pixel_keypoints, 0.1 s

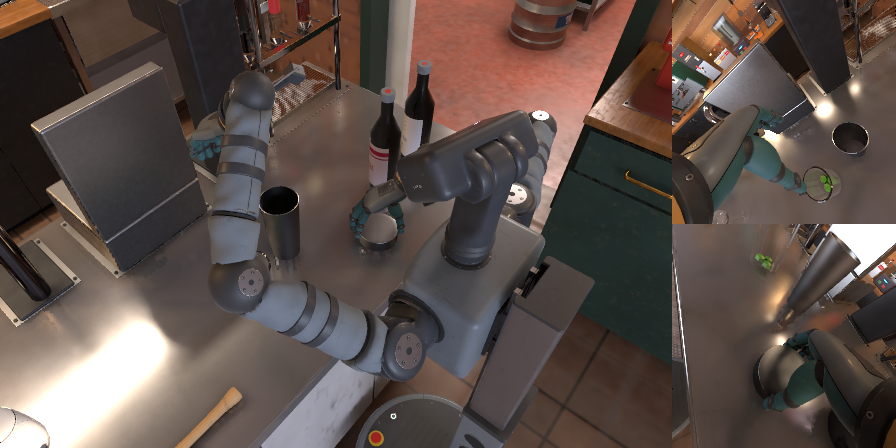R 103 15 1225, 3 71 70, -100 7 -2, 88, tips 16 -3 125, 21 99 126, 4 101 125, -13 96 122, -27 96 107. L -178 -109 907, 3 65 76, 76 48 -45, 96, tips 15 12 123, 21 -106 124, 4 -106 125, -13 -107 122, -28 -104 102. Camera 1888, -3 -65 -76

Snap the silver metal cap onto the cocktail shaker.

R543451500561506500523510500t502548495i499474502m501484500r501492501l500501500 L385322500421428500378386500
